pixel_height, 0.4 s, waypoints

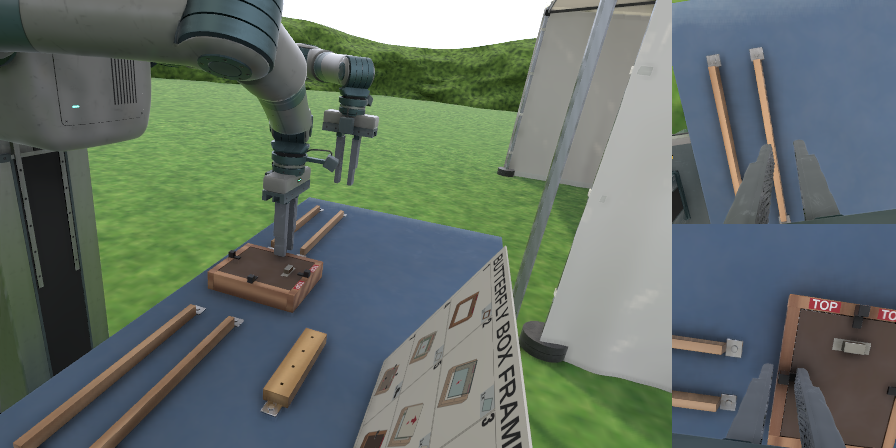R -72 382 800, 0 100 0, -32 0 -95, 25. L 50 285 1033, 0 100 0, 95 0 -32, 23. Base. Camera 434, 4 37 93, 99 -10 0

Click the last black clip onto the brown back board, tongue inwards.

R282219119 L343178149500500500500 B500500500
